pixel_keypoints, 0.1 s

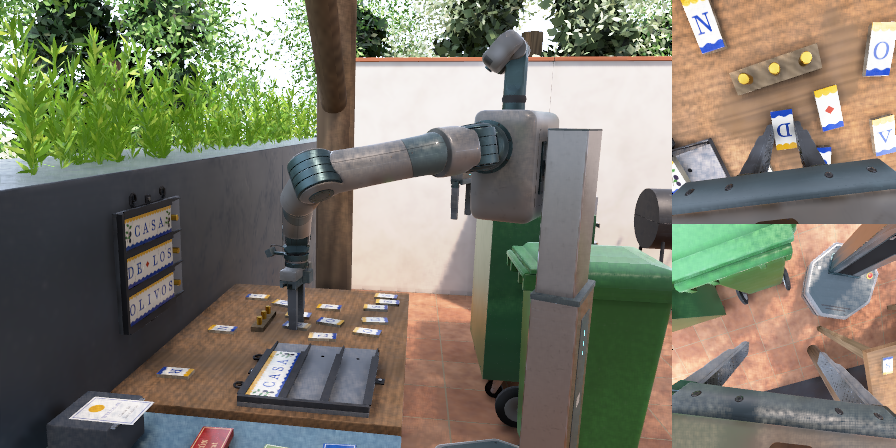R 478 -38 2078, -2 98 18, -56 14 -82, 128. L -112 278 1536, -1 98 18, 30 -17 94, 37. Base. Camera 1367, 1 -98 -18

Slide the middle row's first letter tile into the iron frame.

R625437500 L460575498461635487458638509 B500500500
